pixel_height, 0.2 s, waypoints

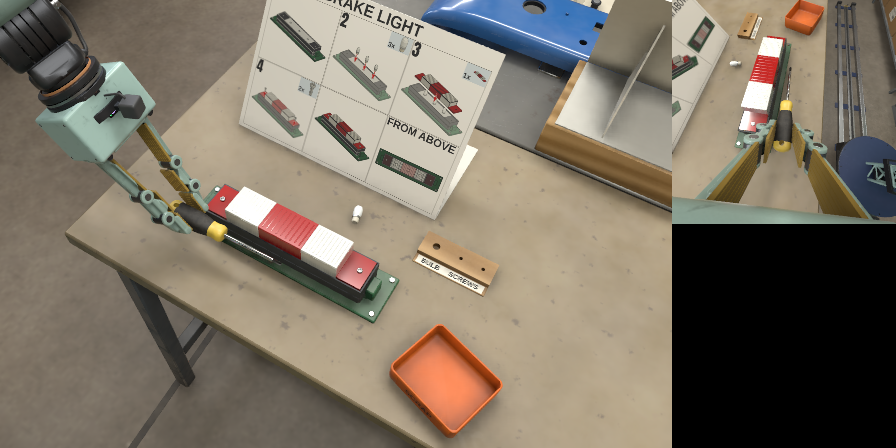R -214 794 547, 45 87 -19, -47 5 -88, 32. Camera 890, 2 83 55, 100 -3 0

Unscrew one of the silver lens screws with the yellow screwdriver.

R192175134513524497492
